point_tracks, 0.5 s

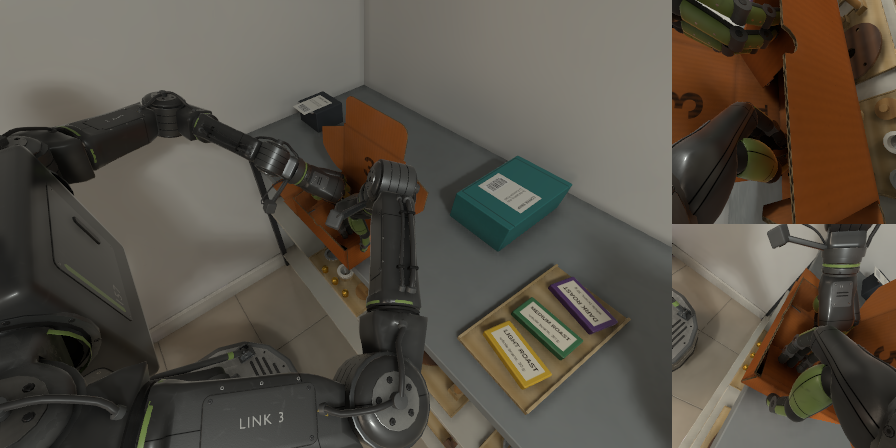R 41 34 677, 14 73 67, -57 -50 65, 45, tips 14 18 124, 21 76 125, 4 79 126, -12 77 121, -28 79 109. L 1 -58 831, 27 23 94, -91 -26 32, 0, tips 15 -40 124, 20 -52 124, 3 -51 125, -13 -51 121, -28 -50 109. Base. Camera 1428, -7 -65 -75
0: (347.6, 195.1, 0.596)
1: (362.9, 246.4, 0.655)
2: (344.8, 230.8, 0.698)
3: (0.014, 0.018, 0.124)
4: (0.021, 0.076, 0.125)
5: (0.004, 0.079, 0.126)
6: (-0.012, 0.077, 0.121)
7: (-0.028, 0.079, 0.109)
10: (321.9, 186.2, 0.719)
11: (332.2, 200.5, 0.835)
12: (339.0, 202.3, 0.828)
13: (0.015, -0.040, 0.124)
14: (0.020, -0.052, 0.124)
15: (0.003, -0.051, 0.125)
16: (-0.013, -0.051, 0.121)
17: (-0.028, -0.050, 0.109)
base: (0.000, 0.000, 0.000)

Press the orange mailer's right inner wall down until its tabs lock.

0: (361.5, 205.4, 0.615)
1: (363.5, 254.7, 0.679)
2: (348.0, 239.4, 0.712)
3: (0.015, 0.024, 0.124)
4: (0.021, 0.074, 0.125)
5: (0.004, 0.077, 0.125)
6: (-0.012, 0.070, 0.121)
7: (-0.028, 0.070, 0.109)
10: (321.5, 191.0, 0.730)
11: (330.7, 204.8, 0.846)
12: (337.4, 206.7, 0.840)
13: (0.020, -0.070, 0.109)
14: (0.020, -0.039, 0.118)
15: (0.004, -0.043, 0.120)
16: (-0.012, -0.049, 0.120)
17: (-0.028, -0.049, 0.109)
